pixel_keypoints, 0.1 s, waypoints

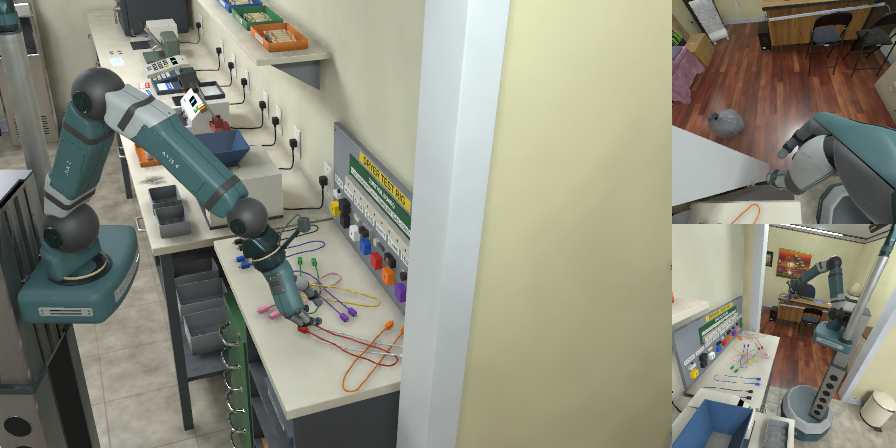R -38 170 1389, 55 42 72, -2 87 -50, 11, tips 15 28 125, 15 65 126, 6 44 75. Base. Camera 2007, 0 -87 -50

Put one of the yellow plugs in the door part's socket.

R423619493466639489463666488t500500500i500500500m500500499
